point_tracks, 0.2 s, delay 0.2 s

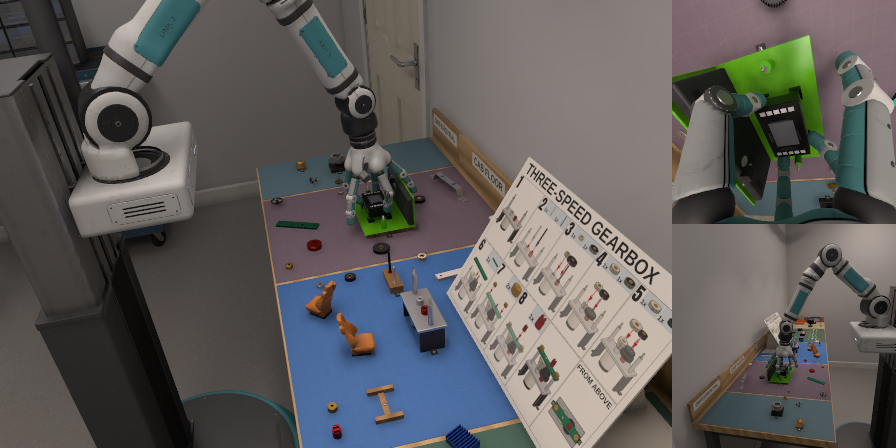R 93 -57 1353, 21 82 53, -51 -37 78, 74, tips 0 -47 146, 89 -29 145, 22 32 146, -29 40 147, -89 -29 145. Base. Camera 709, -11 -85 -52
0: (365.3, 153.9, 1.290)
1: (385.8, 205.8, 1.317)
2: (363.6, 192.4, 1.390)
3: (0.000, -0.047, 0.146)
4: (0.089, -0.029, 0.145)
5: (0.022, 0.032, 0.146)
6: (-0.029, 0.040, 0.147)
7: (-0.089, -0.029, 0.145)
base: (0.000, 0.000, 0.000)

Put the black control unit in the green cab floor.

0: (365.2, 156.5, 1.293)
1: (383.9, 207.1, 1.326)
2: (365.3, 195.7, 1.387)
3: (0.000, -0.037, 0.144)
5: (0.017, 0.027, 0.144)
6: (-0.022, 0.031, 0.145)
7: (-0.090, -0.029, 0.145)
